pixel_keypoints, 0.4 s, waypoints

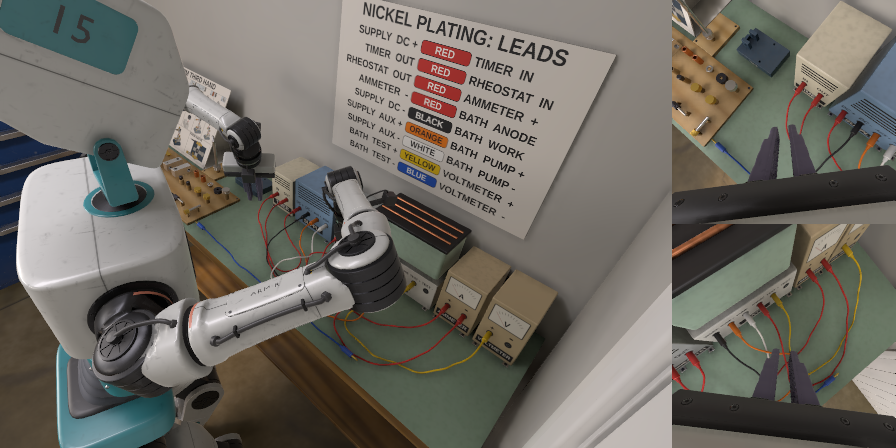R 76 121 910, 24 77 59, 3 61 -80, 17. L -235 -84 1126, -8 49 87, 100 2 8, 17. Base. Camera 778, 7 -78 -63

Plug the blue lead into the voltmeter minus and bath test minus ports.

R521518500530567500532583500 L414418500425456500412455500 B490500500
